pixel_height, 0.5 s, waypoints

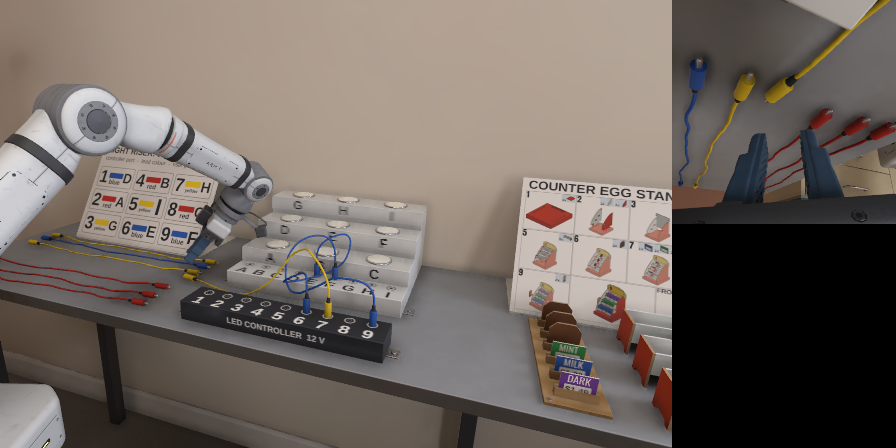R -317 359 923, -64 77 -3, 17 11 -98, 25. Base. Camera 427, 1 29 96, 100 -3 0

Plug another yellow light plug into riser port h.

R194260053491564518500 B500500500
